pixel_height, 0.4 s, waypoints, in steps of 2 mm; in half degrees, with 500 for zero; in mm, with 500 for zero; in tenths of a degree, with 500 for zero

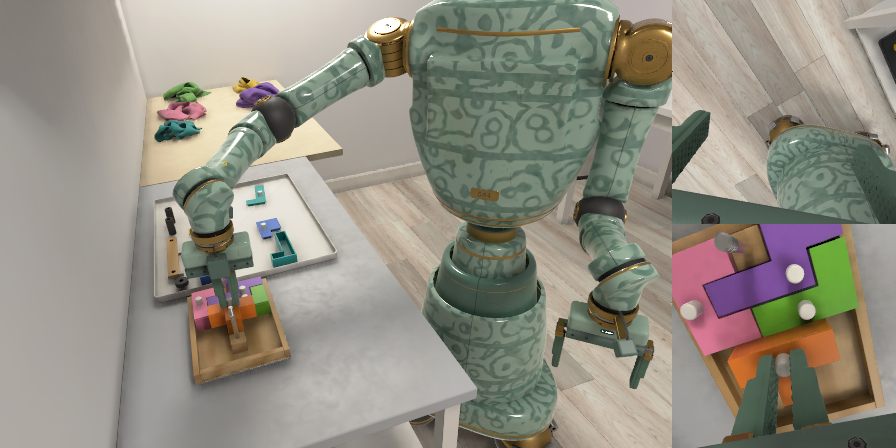R -231 533 669, 1 100 1, 98 -1 22, 11. L 401 664 583, 0 100 0, -89 0 46, 110. Base. Camera 1373, -4 51 86, 100 7 0

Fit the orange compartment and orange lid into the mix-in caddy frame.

R229301416499500500489 L593368355 B500500500
